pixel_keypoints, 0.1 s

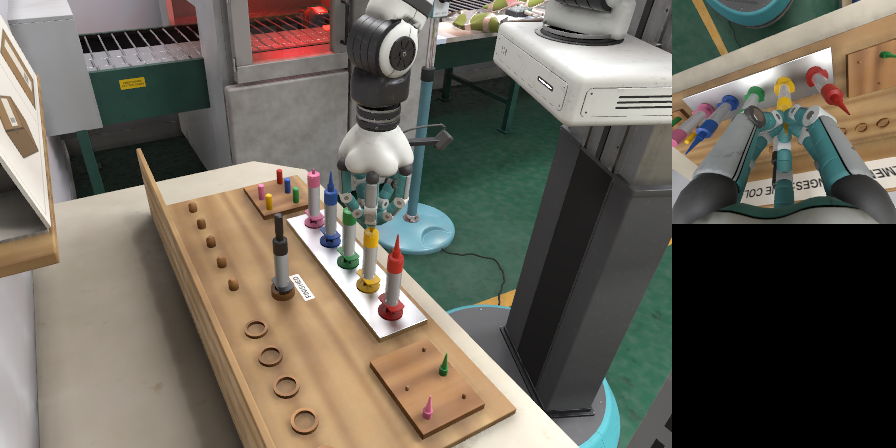R 55 -14 769, -1 83 56, -70 40 -60, 2, tips 0 -9 145, 10 -3 145, 6 8 146, -4 7 145, -7 -2 145. Base. Camera 588, 1 -83 -56

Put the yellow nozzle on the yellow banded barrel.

R539383506538486504531492507t501512493i487507492m494488492r508485488l516507488 B500500500
